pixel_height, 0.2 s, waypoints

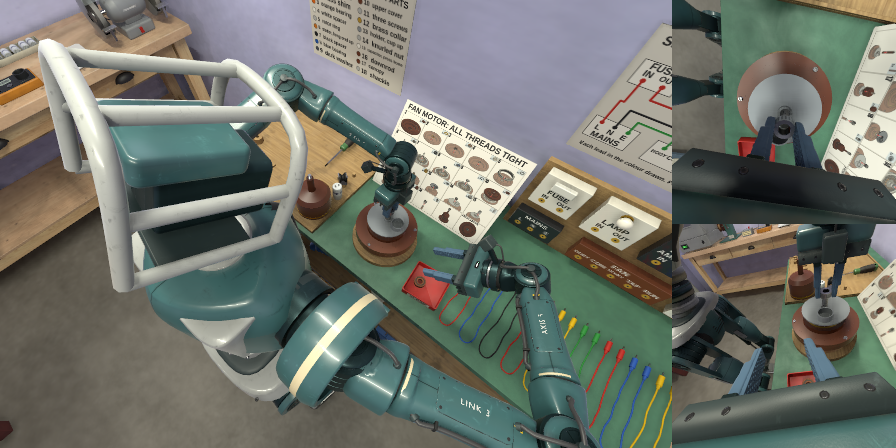R 216 716 322, -74 50 45, 52 0 86, 55. L 132 757 504, 0 100 0, 71 0 70, 25. Base. Camera 928, -3 85 52, 100 3 0

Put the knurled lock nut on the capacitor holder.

R433261211 L388214142500501499490 B499500500
